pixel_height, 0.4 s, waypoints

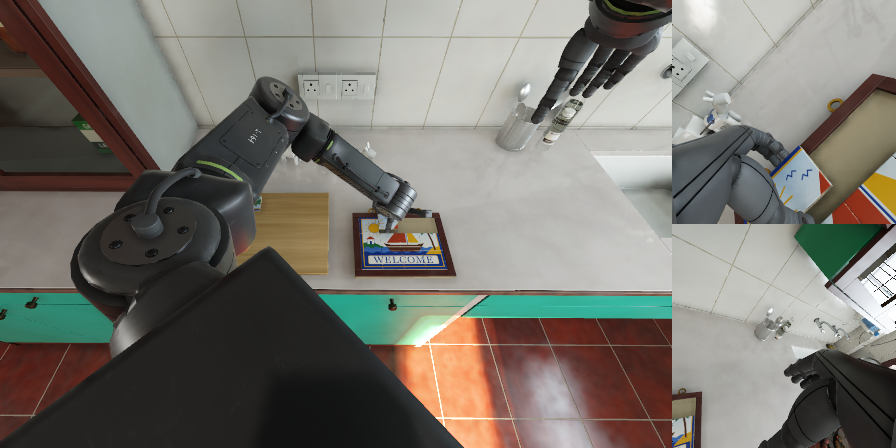R 278 189 324, 0 100 0, 72 0 69, 81, tips 13 -10 103, 18 89 104, 3 90 105, -11 90 102, -24 88 86. L 144 622 450, -1 100 -7, -6 -7 -100, 60, tips 13 -3 104, 20 -76 105, 5 -75 105, -8 -34 54, -18 -33 48. Base. Head 46 55. Camera 656, 0 82 57, 100 0 0

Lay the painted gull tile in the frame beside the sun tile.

R555098467500500500500 L386223033500500500499t500500500i500500500m500500500r500500500l500500501 B500500500
